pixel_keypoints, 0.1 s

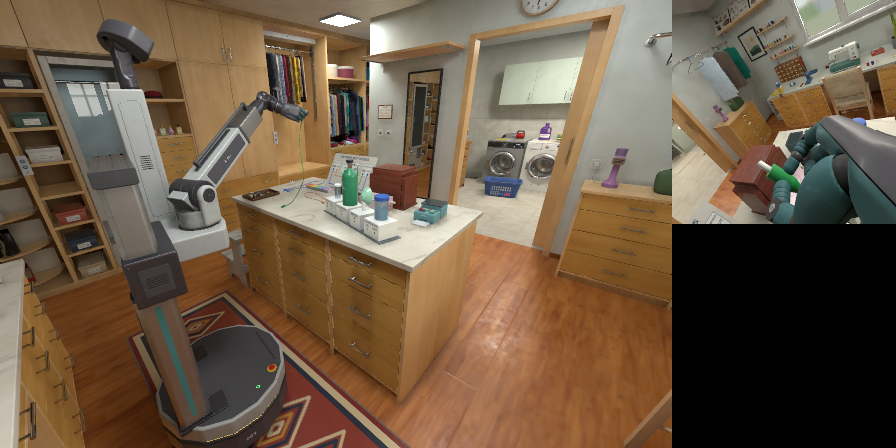R -169 -584 1493, 55 11 83, 78 29 -56, 0, tips 18 38 105, 19 59 103, 7 32 70, -8 29 64, -17 30 56. Base. Camera 1475, -3 -92 -39

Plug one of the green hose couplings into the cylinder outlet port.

R457327482471345483473346482t504526477i505479483m500500499r500500499l501500501
